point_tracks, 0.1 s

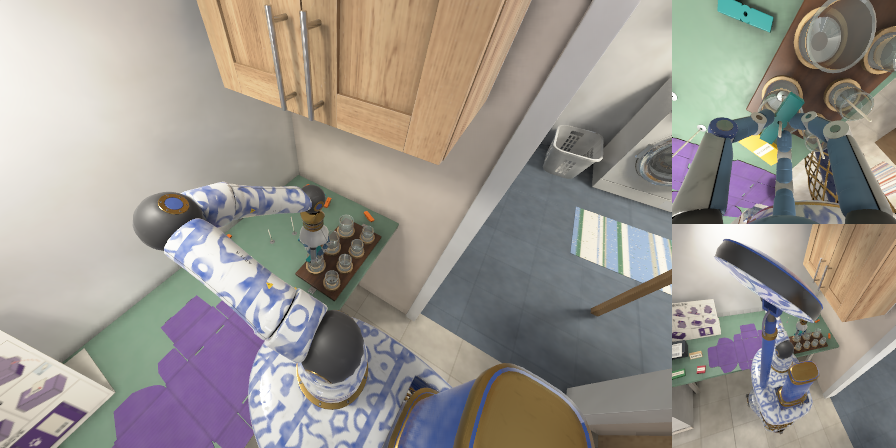R -69 100 840, -2 66 75, 84 41 -34, 19, tips 0 -21 147, 12 9 146, -14 8 146. Base. Head -54 50. Camera 1593, 0 -64 -77
0: (312.9, 230.0, 0.750)
1: (310.0, 250.1, 0.847)
2: (319.4, 255.3, 0.833)
3: (0.000, -0.021, 0.147)
4: (0.012, 0.009, 0.146)
5: (-0.014, 0.008, 0.146)
base: (0.000, 0.000, 0.000)
head: (-0.942, 0.872)

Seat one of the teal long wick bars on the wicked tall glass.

0: (312.9, 229.8, 0.749)
1: (309.8, 249.8, 0.846)
2: (319.5, 255.3, 0.832)
3: (0.000, -0.022, 0.147)
4: (0.013, 0.010, 0.146)
5: (-0.014, 0.009, 0.146)
